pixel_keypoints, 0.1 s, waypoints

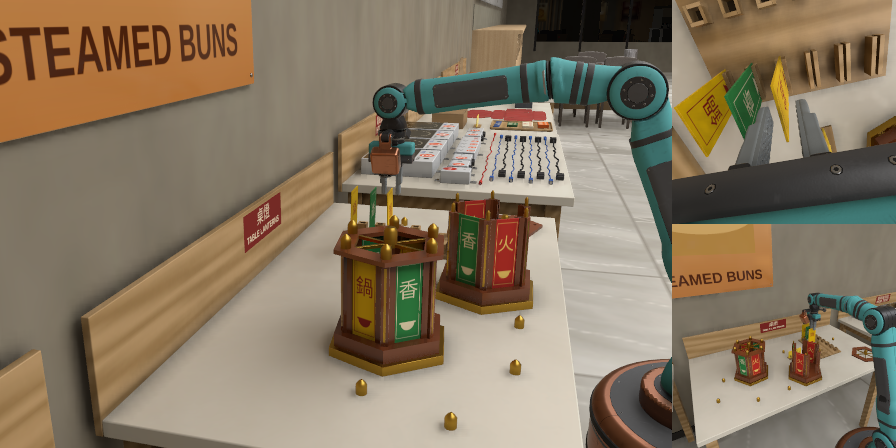R 142 -89 1706, 1 96 29, 97 7 -25, 25. Camera 580, 0 -96 -29

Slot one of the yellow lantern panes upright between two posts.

R554391504545458504562460504
